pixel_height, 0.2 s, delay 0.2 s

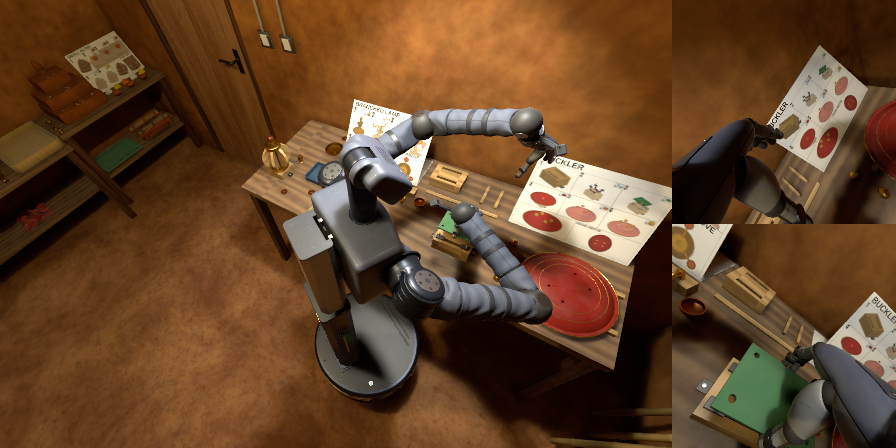R 345 1015 706, 1 100 1, 58 -1 81, 89, tips 14 -7 124, 23 97 125, 6 98 125, -10 43 56, -22 42 51. L 517 753 720, 0 100 0, -90 0 -44, 96, tips 15 12 123, 21 -106 124, 4 -106 125, -13 -107 122, -28 -104 102. Base. Camera 1165, -10 80 59, 99 12 0

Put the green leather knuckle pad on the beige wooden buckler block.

R458225135500499500485t500516502i500491501m499494501r500499500l500500500 L533166412 B500500500
